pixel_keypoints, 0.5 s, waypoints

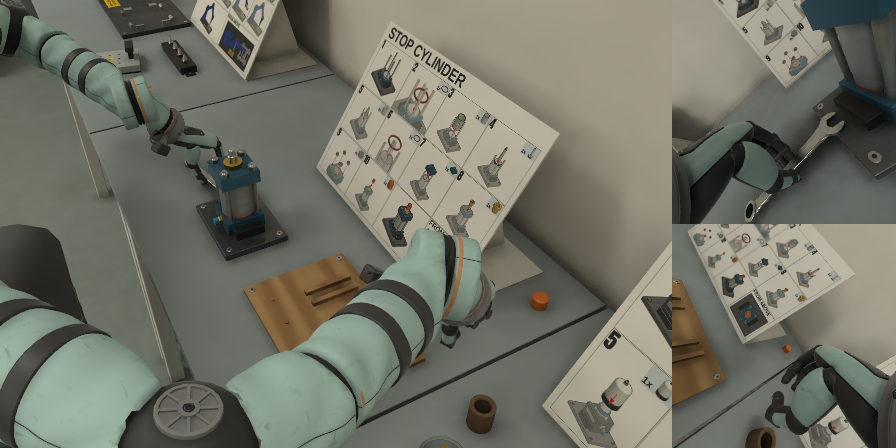R 151 131 749, 1 77 64, 67 -48 57, 6, tips 15 26 91, 15 53 92, 6 36 62. L -235 -87 1164, 4 80 60, -81 38 -45, 9, tips 13 -28 104, 20 -51 105, 6 -50 105. Camera 687, 0 -77 -64

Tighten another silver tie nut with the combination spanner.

R638551500619669502629654498t500499500m500500500 L360331492367422495376417491t500488496i499506498m499507497
